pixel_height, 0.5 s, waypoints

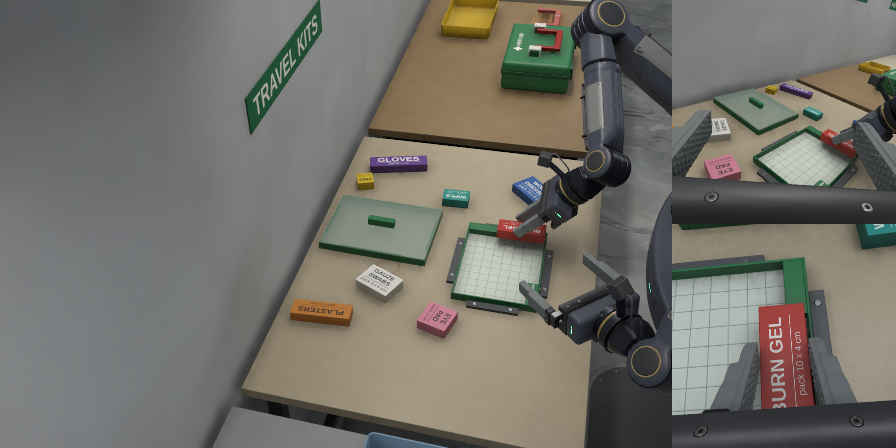R 325 1065 1271, -63 75 18, 29 1 96, 37. L 297 863 900, -41 7 91, 91 -6 41, 110. Base. Camera 1117, -4 63 77, 100 6 0

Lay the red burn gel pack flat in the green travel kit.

R520229036500500500498 L557275254500500500500
